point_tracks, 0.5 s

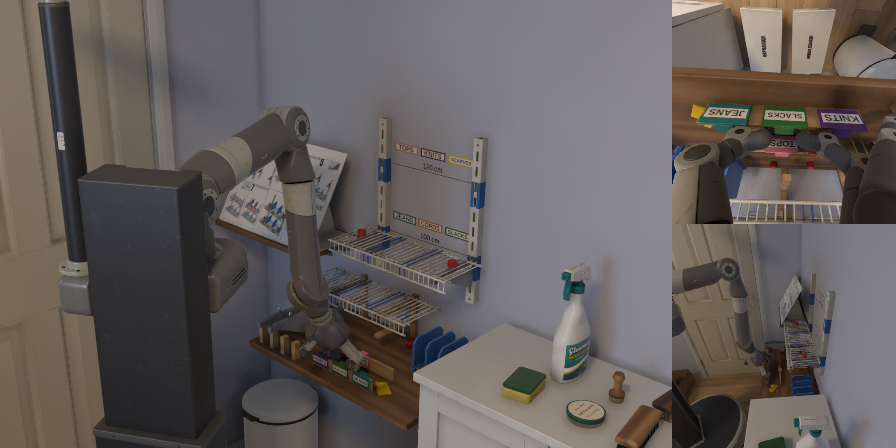R 21 361 2203, 32 73 61, -70 -24 67, 29, tips 0 -27 158, 30 124 157, 0 25 161, -30 125 157. Base. Camera 1131, 0 -94 -34
0: (327.9, 330.8, 2.130)
1: (349.6, 363.8, 2.186)
2: (336.4, 357.2, 2.219)
3: (0.000, -0.027, 0.158)
4: (0.030, 0.124, 0.157)
5: (0.000, 0.025, 0.161)
6: (-0.030, 0.125, 0.157)
base: (0.000, 0.000, 0.000)

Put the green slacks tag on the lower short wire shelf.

0: (327.8, 331.4, 2.131)
1: (347.0, 363.1, 2.193)
2: (338.7, 358.9, 2.214)
3: (0.000, -0.020, 0.158)
4: (0.030, 0.124, 0.158)
5: (0.000, 0.013, 0.161)
